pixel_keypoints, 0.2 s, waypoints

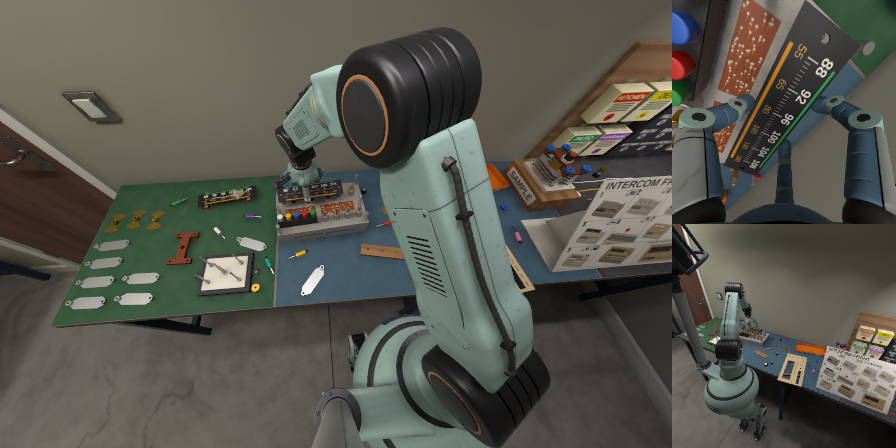R -100 -122 754, -4 32 95, -17 -94 31, 71, tips 0 -46 147, 36 22 146, -36 22 146. Base. Head -5 60. Camera 713, 0 -50 -87

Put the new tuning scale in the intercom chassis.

R466419509471463513468432505t500505500i497497500m502498500 E499499
